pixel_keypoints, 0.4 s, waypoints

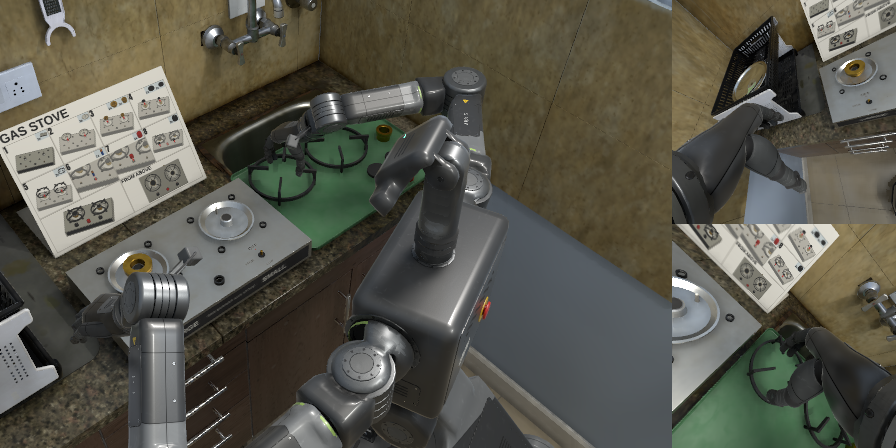R -121 -143 1626, -6 69 73, -81 -46 37, 65, tips 15 7 125, 24 87 126, 7 87 125, -10 40 66, -21 39 60. L -335 185 1077, -6 69 73, 89 36 -27, 96, tips 15 12 123, 21 -106 124, 4 -106 125, -13 -107 122, -28 -104 102. Base. Camera 2039, 6 -69 -72

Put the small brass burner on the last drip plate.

R495314554508384551477362551t500500500i500500500m500500500l500500500 L275603500319695500260650500 B500500500
